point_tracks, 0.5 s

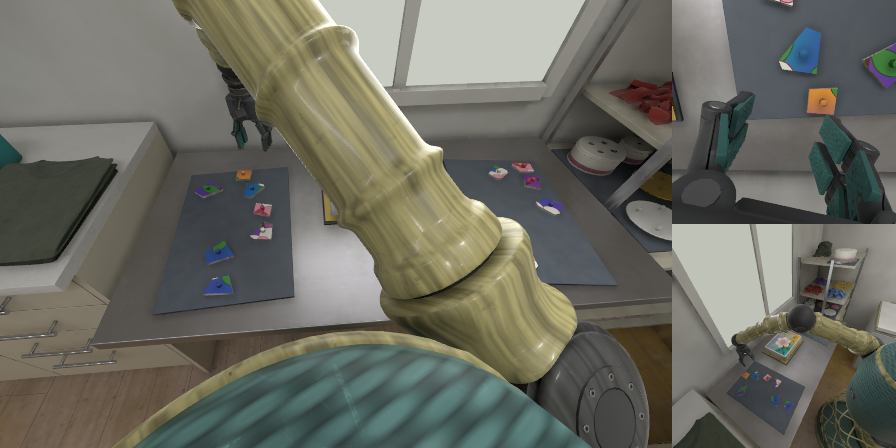R -249 -253 870, 1 65 76, -98 -15 13, 68. Base. Head -32 50. Camera 1430, 0 -64 -77
0: (243.8, 102.2, 0.779)
1: (267.2, 141.9, 0.865)
2: (240.3, 138.8, 0.876)
base: (0.000, 0.000, 0.000)
head: (-0.550, 0.872)

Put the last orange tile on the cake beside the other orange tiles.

0: (229.2, 116.7, 0.830)
1: (252.7, 152.1, 0.918)
2: (226.6, 150.1, 0.925)
